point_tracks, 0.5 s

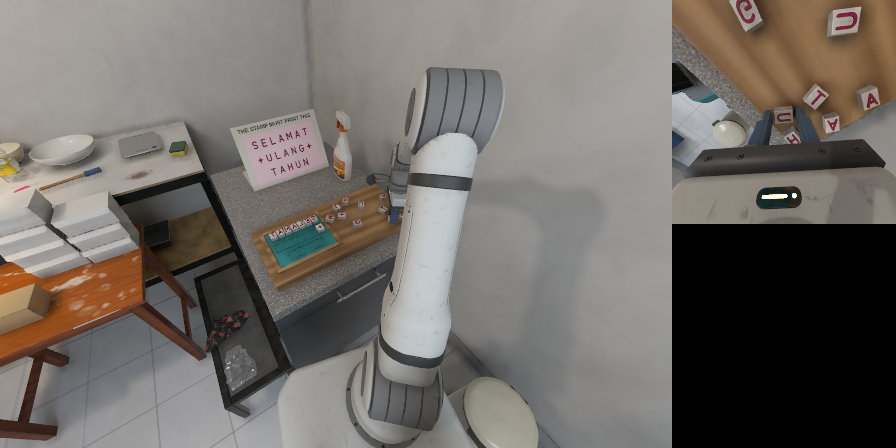R 191 -26 830, 0 69 72, 3 -72 69, 34. Base. Head -17 46. Camera 637, 0 -69 -72
0: (397.6, 187.2, 0.744)
1: (392.1, 221.1, 0.812)
2: (390.1, 210.0, 0.849)
base: (0.000, 0.000, 0.000)
head: (-0.299, 0.802)

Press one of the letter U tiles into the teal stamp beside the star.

0: (397.5, 187.5, 0.744)
1: (391.4, 217.8, 0.824)
2: (390.6, 213.5, 0.838)
